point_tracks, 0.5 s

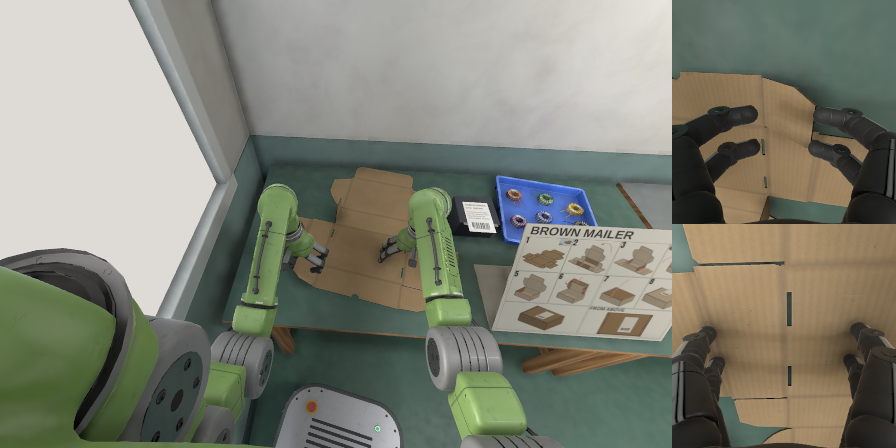R 210 108 827, 0 59 81, -97 -21 15, 126, tips 18 -75 146, 18 74 146, -18 74 146, -18 -75 146. L -86 114 785, 15 62 77, -95 -13 28, 48, tips 18 33 131, 18 -31 130, -18 -31 130, -18 33 131. Base. Camera 1523, 0 -59 -80
0: (415.0, 237.3, 0.730)
1: (430.6, 265.1, 0.816)
2: (381.2, 253.7, 0.838)
3: (0.018, -0.075, 0.146)
4: (0.018, 0.074, 0.146)
5: (-0.018, 0.074, 0.146)
6: (-0.018, -0.075, 0.146)
10: (293.4, 239.0, 0.692)
11: (293.5, 261.4, 0.795)
12: (315.8, 265.4, 0.776)
13: (0.018, 0.033, 0.131)
14: (0.018, -0.031, 0.130)
15: (-0.018, -0.031, 0.130)
16: (-0.018, 0.033, 0.131)
base: (0.000, 0.000, 0.000)

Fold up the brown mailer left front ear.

0: (413.8, 241.0, 0.740)
1: (427.8, 268.1, 0.825)
2: (382.0, 257.5, 0.847)
3: (0.018, -0.066, 0.150)
4: (0.018, 0.065, 0.149)
5: (-0.018, 0.072, 0.148)
6: (-0.018, -0.069, 0.149)
10: (304.2, 235.3, 0.667)
11: (311.6, 261.3, 0.764)
12: (332.0, 262.8, 0.739)
13: (0.018, 0.027, 0.129)
16: (-0.018, 0.028, 0.130)
